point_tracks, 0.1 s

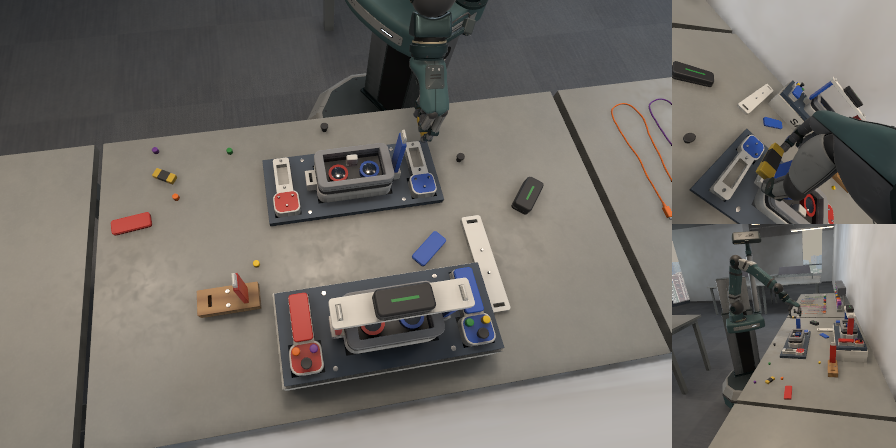R 172 -197 817, -10 41 91, 14 91 -39, 31, tips 15 14 124, 15 74 125, 6 44 65. Base. Camera 826, 3 -39 -92
0: (440.8, 81.7, 0.708)
1: (418.2, 114.7, 0.827)
2: (423.8, 135.2, 0.808)
3: (0.015, 0.014, 0.124)
4: (0.015, 0.074, 0.125)
5: (0.006, 0.044, 0.065)
base: (0.000, 0.000, 0.000)

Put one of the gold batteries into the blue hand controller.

0: (435.3, 103.8, 0.761)
1: (415.9, 134.9, 0.877)
2: (419.6, 148.7, 0.863)
3: (0.015, 0.020, 0.124)
4: (0.016, 0.067, 0.124)
